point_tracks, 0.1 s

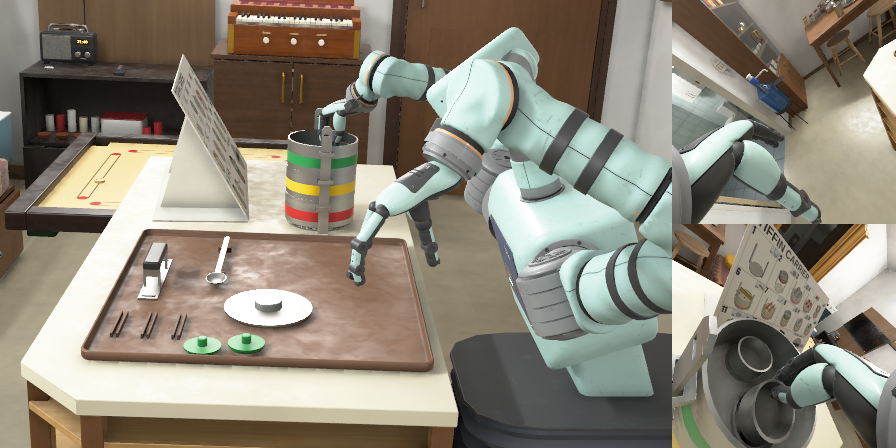R -11 -156 1949, -12 91 40, -71 -36 60, 0, tips 12 36 104, 20 44 105, 5 44 105. L 63 43 1025, -5 95 32, 85 -13 51, 81, tips 13 10 103, 18 -89 104, 3 -90 105. Base. Camera 640, 5 -94 -33
0: (336.8, 88.3, 1.901)
1: (332.9, 147.2, 1.943)
2: (325.9, 144.1, 1.955)
3: (0.012, 0.036, 0.104)
4: (0.020, 0.044, 0.105)
5: (0.005, 0.044, 0.105)
10: (402.4, 154.2, 0.986)
11: (432.4, 256.9, 1.050)
12: (354.3, 271.2, 0.999)
13: (0.013, 0.010, 0.103)
14: (0.018, -0.089, 0.104)
15: (0.003, -0.090, 0.105)
base: (0.000, 0.000, 0.000)

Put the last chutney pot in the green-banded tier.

0: (336.5, 90.1, 1.902)
1: (332.7, 149.0, 1.944)
2: (325.6, 145.9, 1.956)
3: (0.013, 0.051, 0.098)
4: (0.018, 0.037, 0.102)
5: (0.004, 0.037, 0.101)
10: (401.9, 154.4, 0.986)
11: (432.1, 257.1, 1.050)
12: (354.0, 271.5, 0.999)
